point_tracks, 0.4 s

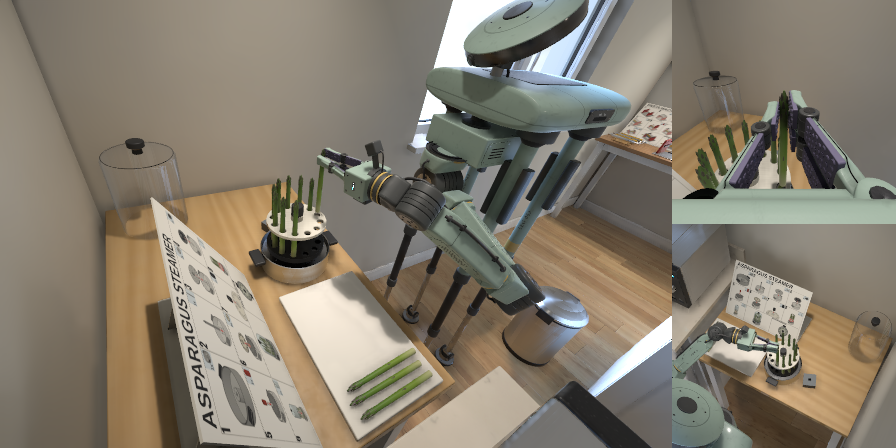R -20 -143 683, -70 -45 55, 71 -36 61, 10. Base. Camera 1423, 12 -80 -59
0: (366.3, 179.5, 0.617)
1: (321.1, 161.3, 0.674)
2: (330.7, 158.1, 0.692)
base: (0.000, 0.000, 0.000)

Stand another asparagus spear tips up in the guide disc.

0: (364.6, 188.4, 0.626)
1: (320.8, 169.8, 0.685)
2: (329.6, 166.9, 0.702)
